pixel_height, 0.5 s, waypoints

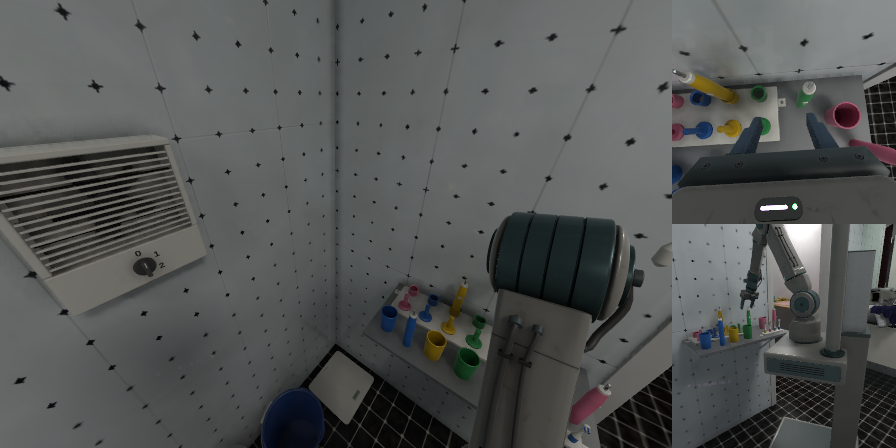R 522 560 431, 30 87 39, 79 0 -61, 63. Base. Camera 734, 0 48 87, 100 0 0

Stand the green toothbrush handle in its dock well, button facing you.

R535325175500500500500 B500500500
